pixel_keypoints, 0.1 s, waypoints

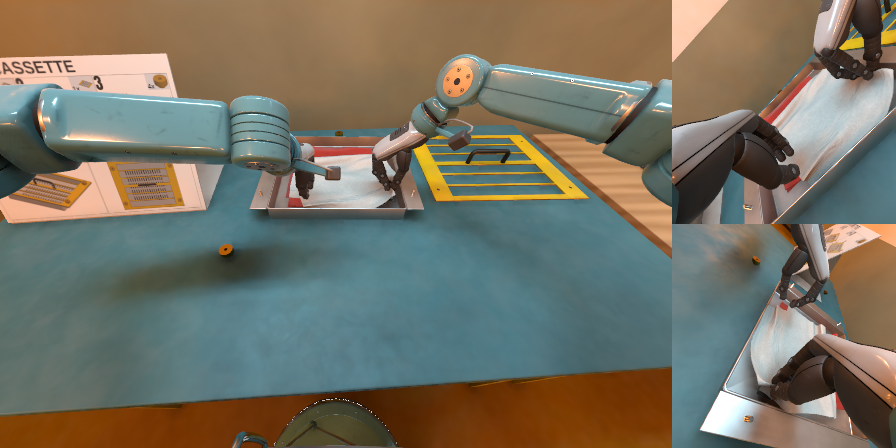R 122 -91 511, 13 67 73, -95 -12 28, 0, tips 14 38 125, 20 51 126, 4 50 125. L -64 -76 482, 1 57 82, -8 82 -57, 14, tips 16 -32 124, 21 -60 125, 4 -62 125. Base. Head 0 50. Camera 379, 0 -64 -77

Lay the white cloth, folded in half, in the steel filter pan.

R555364500558440499546439502t503522492i499486494m500494497 L467390534472469522475448529t500501500i500497500m500499500 E499500
